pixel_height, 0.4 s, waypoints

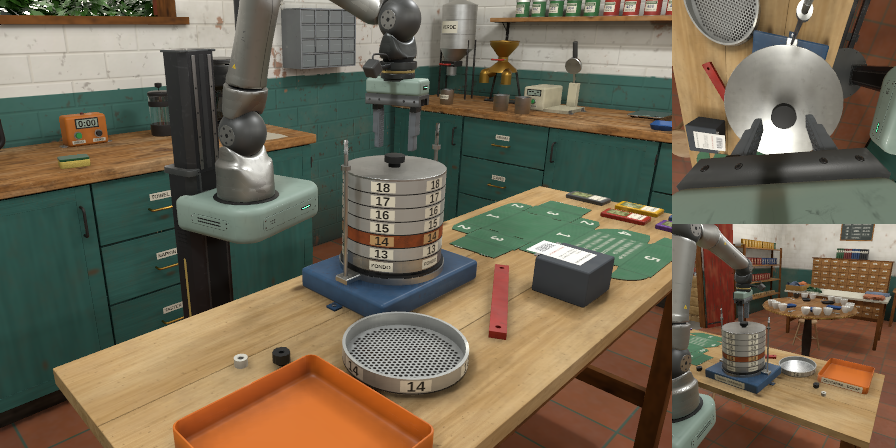R 115 212 1064, 0 100 0, -85 0 53, 60. Base. Camera 512, 0 34 94, 100 0 0

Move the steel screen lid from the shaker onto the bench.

R394155272500500501500 B500500500
